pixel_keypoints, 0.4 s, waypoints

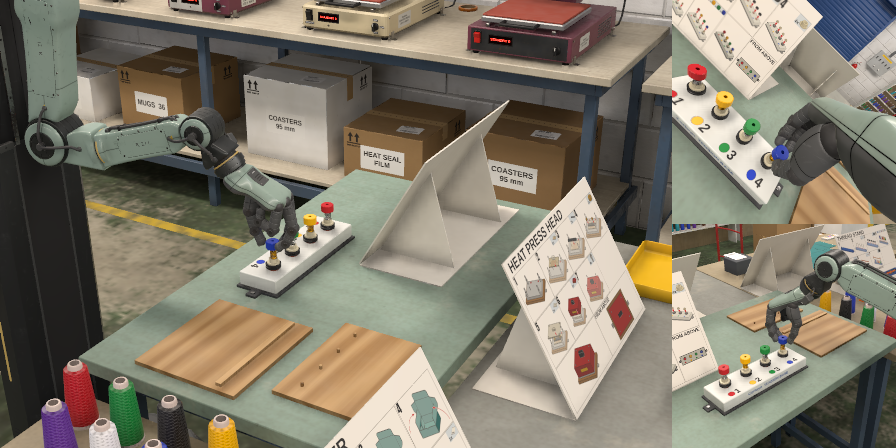R -129 30 1980, 2 90 44, 95 12 -29, 23, tips 19 35 148, 31 76 150, 8 77 151, -13 52 67. Base. Camera 988, -2 -90 -43

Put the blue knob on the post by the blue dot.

R432440500423522498447523502t500497500i499503500m500503500r500500500 B500500500
